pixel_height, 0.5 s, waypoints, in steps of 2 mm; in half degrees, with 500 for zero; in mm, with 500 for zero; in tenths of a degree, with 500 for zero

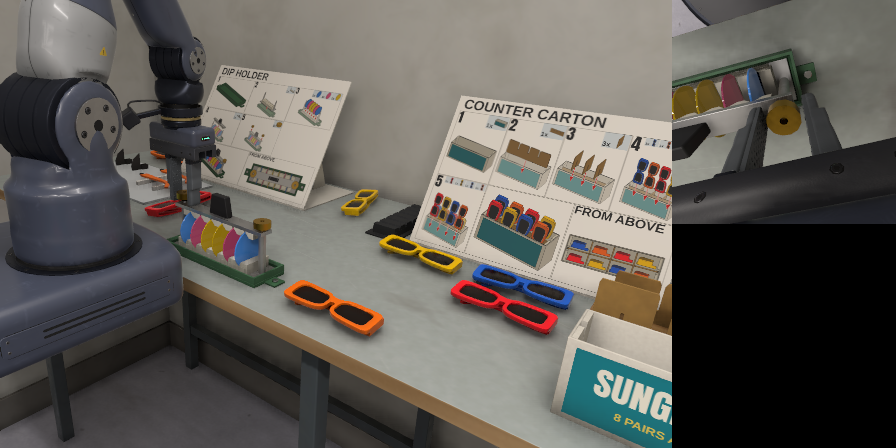R -243 286 866, 0 100 0, -82 0 57, 34. Base. Camera 1180, 2 35 94, 100 -5 0

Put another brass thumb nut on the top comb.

R184192450500500500466
